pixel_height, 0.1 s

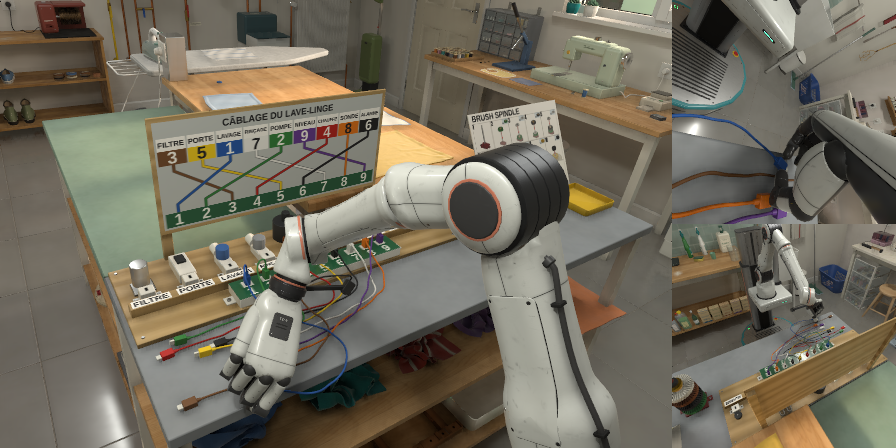R -107 723 619, -43 90 11, 4 14 -99, 9, tips 25 45 154, 25 89 157, 9 62 106, -14 57 94, -30 56 85. Base. Camera 727, 3 51 86, 100 -6 0

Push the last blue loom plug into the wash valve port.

R251389002500500500494t500504500i500495500m500500500r500501500l500500500 B500500500
